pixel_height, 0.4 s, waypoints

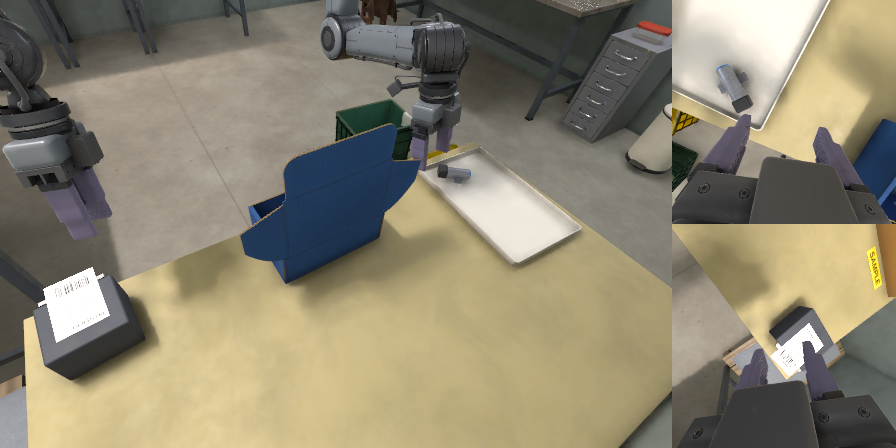R -325 378 318, 13 94 -32, 19 -34 -92, 44. L 222 459 591, 14 98 -14, -69 0 -72, 78. Base. Camera 555, 3 76 65, 100 -4 0

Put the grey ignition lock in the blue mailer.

R090218177 L463147086499492499500 B500500500
